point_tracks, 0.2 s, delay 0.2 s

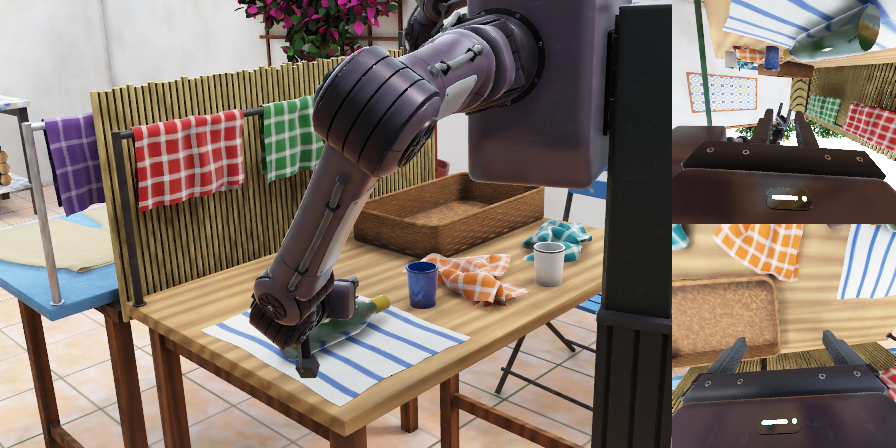R 158 -192 1627, -12 95 30, -71 13 -69, 110. L 4 89 1146, 34 -12 93, -94 -5 33, 30. Camera 583, -5 -95 -29
0: (418.1, 75.9, 1.591)
1: (428.7, 131.2, 1.672)
2: (389.2, 134.2, 1.582)
10: (308.1, 299.2, 1.034)
11: (322.0, 280.9, 1.155)
12: (353.6, 283.4, 1.138)

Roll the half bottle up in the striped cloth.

0: (418.0, 76.0, 1.591)
1: (428.7, 131.2, 1.672)
2: (389.2, 134.2, 1.582)
10: (306.7, 291.6, 1.038)
11: (324.5, 288.1, 1.159)
12: (355.3, 292.6, 1.139)
